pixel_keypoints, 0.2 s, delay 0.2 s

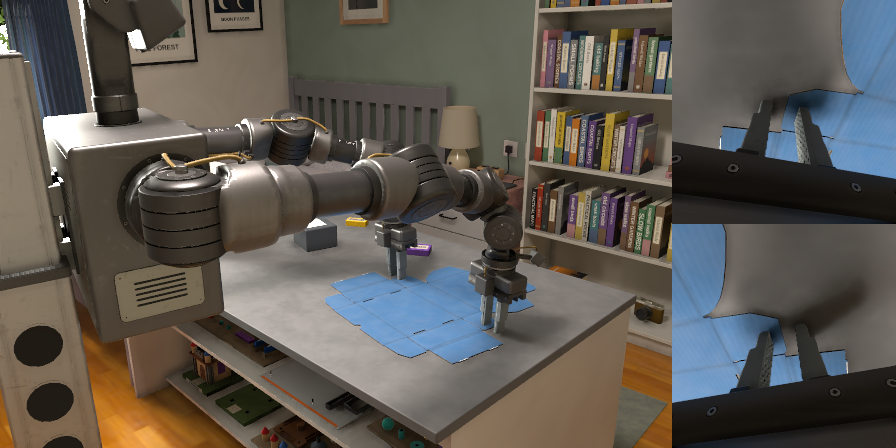R 316 199 1231, 0 93 37, 51 31 -80, 25. L 150 119 1495, 7 96 26, 51 19 -84, 25. Base. Camera 1209, -3 -95 -31

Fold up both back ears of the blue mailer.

R654560512640631514657648510 L563503489571578487558570491 B500500500
